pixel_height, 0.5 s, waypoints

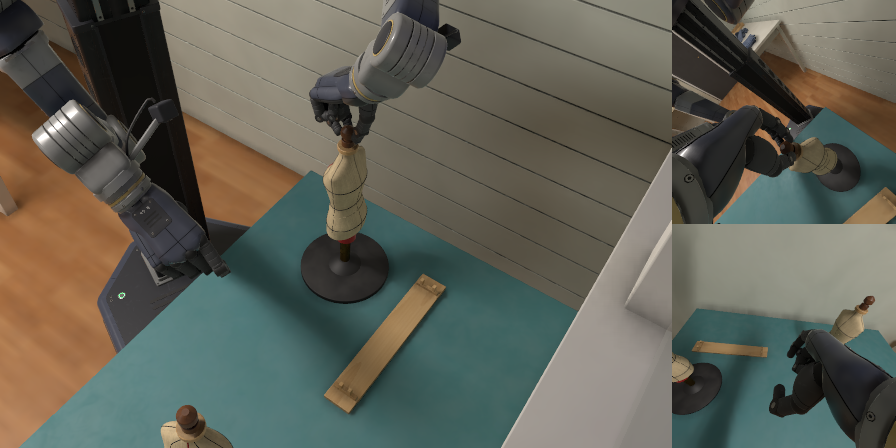R -163 717 550, 34 91 24, 58 0 -82, 30, tips 16 16 107, 16 78 108, 6 44 74, -10 40 66, -22 40 59. L 24 650 728, -1 100 0, 63 0 -78, 13, tips 16 -32 124, 24 -59 125, 6 -61 125, -10 -43 56, -22 -42 51. Base. Camera 989, 1 77 64, 100 -1 0

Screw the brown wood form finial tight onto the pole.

R213253272500500500501t499500500i500500500m500500500r500500500l501500499 L347130340500496500510t500506500i501494500m500494500r500500500l501500501 B500500500
